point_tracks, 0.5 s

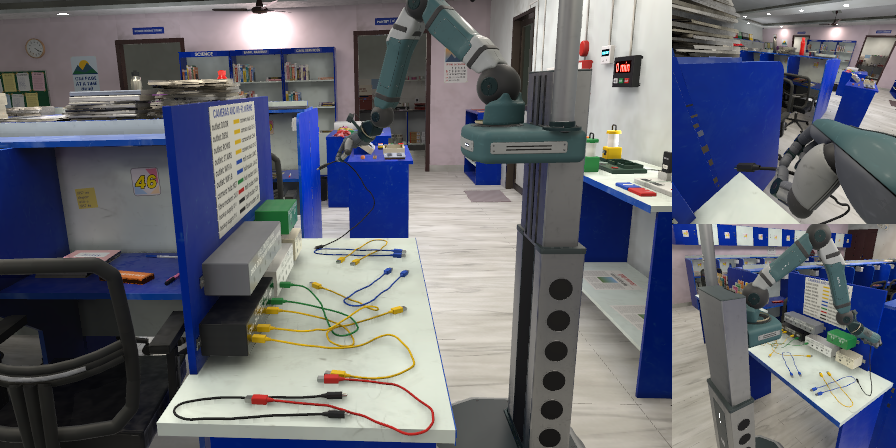R 3 -211 1900, -56 82 10, -17 -24 96, 0, tips 18 39 106, 19 53 108, 7 44 67. Base. Camera 546, -3 -97 -24
0: (355.4, 132.5, 1.888)
1: (336.4, 162.2, 1.891)
2: (335.4, 161.5, 1.910)
3: (0.018, 0.039, 0.106)
4: (0.019, 0.053, 0.108)
5: (0.007, 0.044, 0.067)
base: (0.000, 0.000, 0.000)

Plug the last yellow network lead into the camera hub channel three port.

0: (355.0, 132.7, 1.888)
1: (336.0, 162.4, 1.890)
2: (335.0, 161.6, 1.910)
3: (0.018, 0.040, 0.105)
4: (0.019, 0.052, 0.106)
base: (-0.056, 0.000, -0.009)
